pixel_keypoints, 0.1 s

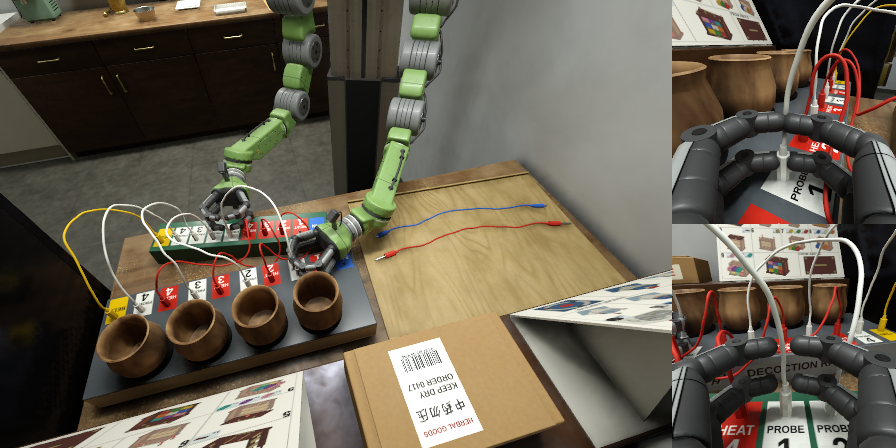R -268 4 772, 6 76 -65, -100 7 -1, 9, tips 18 -12 130, 18 13 131, -18 14 131, -18 -14 131. L -96 95 703, -78 52 -34, -62 -56 55, 0, tips 18 5 130, 18 -6 131, -18 -10 129, -18 10 129. Base. Camera 1544, -4 -66 -75

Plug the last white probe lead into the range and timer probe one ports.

R395450500393501500383503500t500503501i500495500m500495500r500506500 L498522505454561506459570506t501476478i500535464m500534470r500467471 B500500500
